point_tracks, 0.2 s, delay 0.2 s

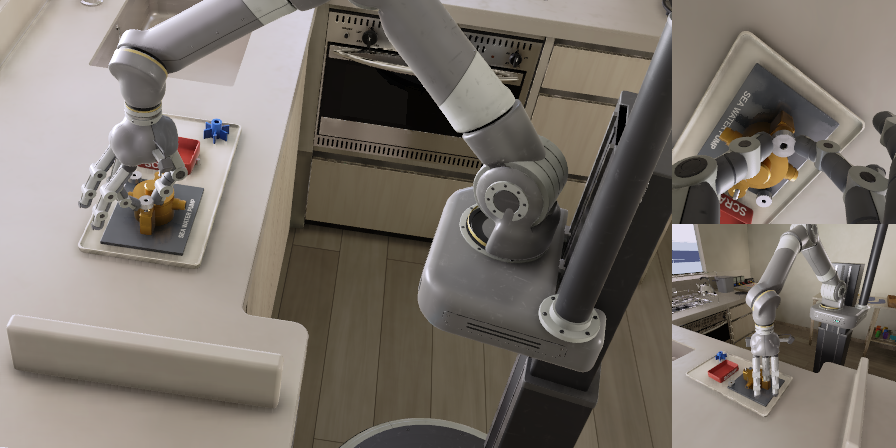R -336 -47 1602, -12 75 65, -88 23 -42, 18, tips 0 -22 174, 30 96 175, 0 19 177, -30 99 174. Camera 1150, 11 -74 -66
0: (143.3, 141.7, 1.523)
1: (155.1, 194.1, 1.610)
2: (134.3, 198.8, 1.594)
3: (0.000, -0.022, 0.174)
4: (0.030, 0.096, 0.175)
5: (0.000, 0.019, 0.177)
6: (-0.030, 0.099, 0.174)

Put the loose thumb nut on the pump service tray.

0: (143.0, 139.1, 1.519)
1: (151.0, 192.6, 1.603)
2: (138.1, 195.4, 1.593)
3: (0.000, 0.007, 0.160)
4: (0.030, 0.095, 0.175)
5: (0.000, -0.027, 0.149)
6: (-0.030, 0.096, 0.176)
